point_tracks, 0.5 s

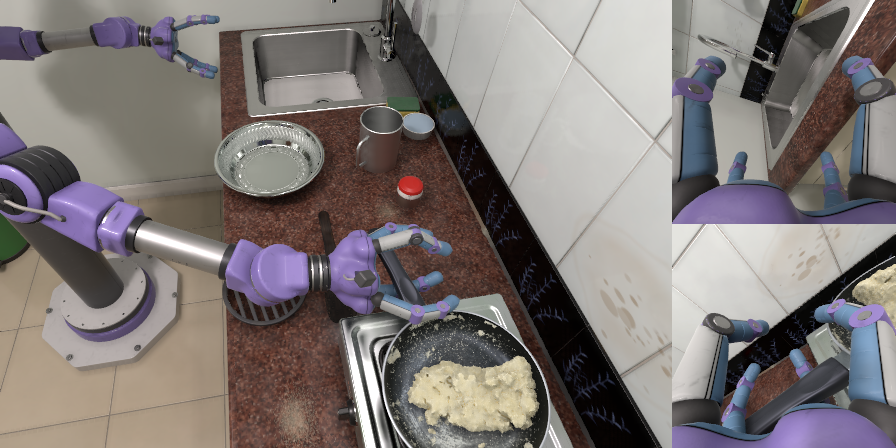R 165 73 718, 99 -3 15, -8 72 69, 50, tips 0 -42 179, 70 0 179, -1 27 183, -69 -2 179. L -395 -567 1368, 97 6 23, 2 94 -34, 195, tips 0 110 179, 110 0 179, 0 -110 179, -110 0 179. Camera 1634, 2 -62 -78
0: (363.5, 269.9, 0.700)
1: (438.7, 252.2, 0.694)
2: (428.6, 279.5, 0.742)
3: (0.000, -0.042, 0.179)
4: (0.070, 0.000, 0.179)
5: (-0.001, 0.027, 0.183)
6: (-0.069, -0.002, 0.179)
10: (171.3, 39.3, 1.341)
11: (208.5, 73.1, 1.332)
12: (213.7, 18.9, 1.404)
13: (0.000, 0.110, 0.179)
14: (0.110, 0.000, 0.179)
15: (0.000, -0.110, 0.179)
16: (-0.110, 0.000, 0.179)

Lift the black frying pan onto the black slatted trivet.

0: (363.4, 260.9, 0.690)
1: (439.0, 243.4, 0.684)
2: (431.6, 269.0, 0.724)
5: (0.000, 0.017, 0.179)
6: (-0.073, 0.008, 0.178)
10: (171.2, 39.2, 1.340)
11: (208.4, 73.0, 1.332)
12: (213.5, 18.9, 1.404)
